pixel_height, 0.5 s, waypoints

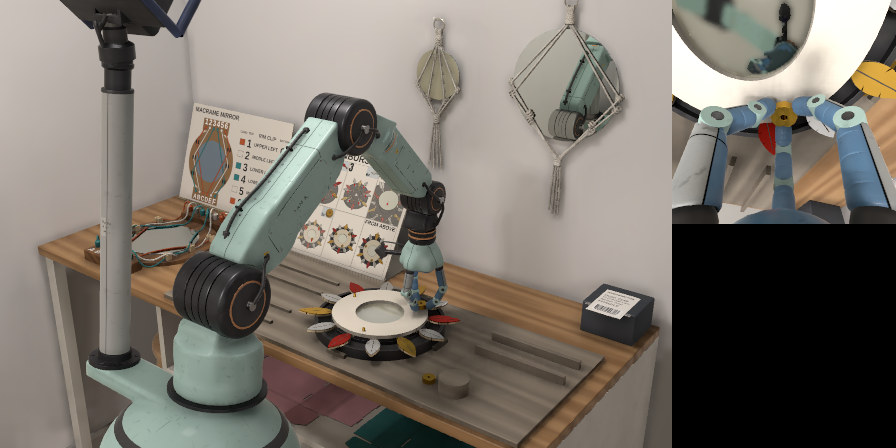R 173 883 1682, 0 100 0, 70 0 71, 21, tips 0 -18 146, 16 8 146, -16 9 146. Base. Camera 950, -1 38 92, 100 2 0

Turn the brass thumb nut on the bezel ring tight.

R420300069500624499485t500510496i487496494m512493494 B500500500
